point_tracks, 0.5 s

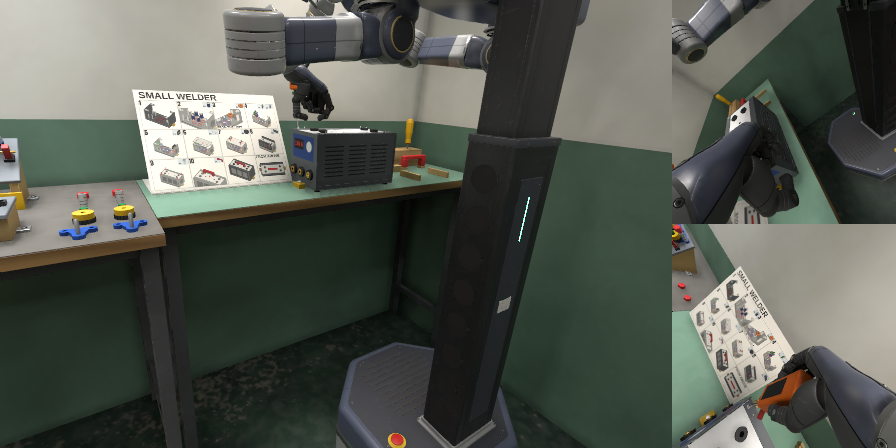R -118 -459 1088, -3 94 34, -89 -18 43, 36, tips 16 20 124, 22 71 125, 4 71 125, -12 70 122, -27 68 109. L -61 -261 940, -5 94 34, -83 14 -53, 16, tips 17 -25 106, 17 -69 107, 7 -43 74, -10 -41 66, -21 -39 60. Base. Camera 1104, 5 -94 -34
0: (294.8, 22.8, 1.047)
1: (303.2, 68.4, 1.077)
2: (287.3, 68.3, 1.100)
3: (0.016, 0.020, 0.124)
4: (0.022, 0.071, 0.125)
5: (0.004, 0.071, 0.125)
6: (-0.012, 0.070, 0.122)
7: (-0.027, 0.068, 0.109)
10: (312.6, 70.7, 0.900)
11: (305.0, 121.3, 0.931)
12: (317.2, 121.3, 0.950)
13: (0.017, -0.025, 0.106)
14: (0.017, -0.069, 0.107)
15: (0.007, -0.043, 0.074)
16: (-0.010, -0.041, 0.066)
17: (-0.021, -0.039, 0.060)
base: (0.000, 0.000, 0.000)

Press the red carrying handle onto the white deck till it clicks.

0: (294.7, 24.0, 1.048)
1: (300.9, 69.5, 1.080)
2: (289.3, 69.4, 1.098)
3: (0.015, 0.054, 0.113)
4: (0.020, 0.053, 0.120)
5: (0.004, 0.061, 0.122)
6: (-0.012, 0.066, 0.121)
7: (-0.027, 0.069, 0.109)
10: (312.6, 70.7, 0.900)
11: (305.0, 121.2, 0.930)
12: (317.2, 121.3, 0.950)
16: (-0.010, -0.041, 0.065)
